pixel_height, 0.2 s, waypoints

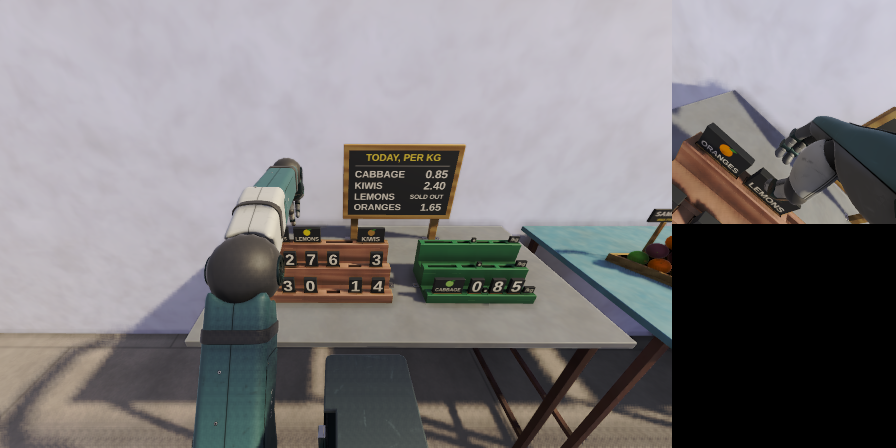R -139 389 773, 0 99 11, -1 -11 99, 32, tips 15 23 124, 24 70 125, 7 70 126. Base. Head -90 28. Camera 630, 0 47 88, 100 0 0

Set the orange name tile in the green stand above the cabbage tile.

R293217241500500500499t500500500i500500500m500500500 B532500501
